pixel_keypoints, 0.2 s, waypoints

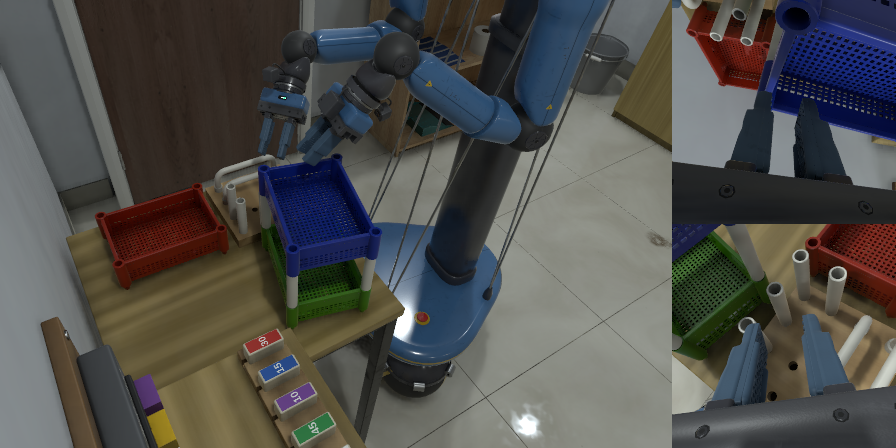R -132 -152 1083, -25 97 -6, -96 -23 15, 31. L -48 -129 934, -66 65 38, 39 72 -57, 21. Base. Camera 1582, 6 -69 -72

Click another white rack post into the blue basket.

R433323485426410484404400487 L525326470484414473472389465 B500500500
